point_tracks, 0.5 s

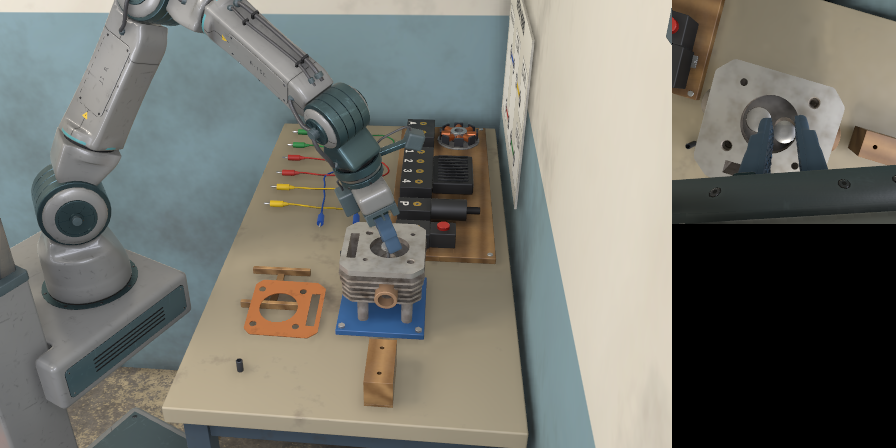R 81 22 1159, 36 74 57, 24 51 -83, 20. Base. Camera 1619, -3 -85 -53
0: (361.9, 175.2, 1.091)
1: (385.0, 230.8, 1.175)
2: (392.9, 244.8, 1.142)
base: (0.000, 0.000, 0.000)

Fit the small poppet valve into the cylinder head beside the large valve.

0: (361.8, 180.9, 1.096)
1: (386.8, 239.2, 1.172)
2: (390.8, 246.4, 1.155)
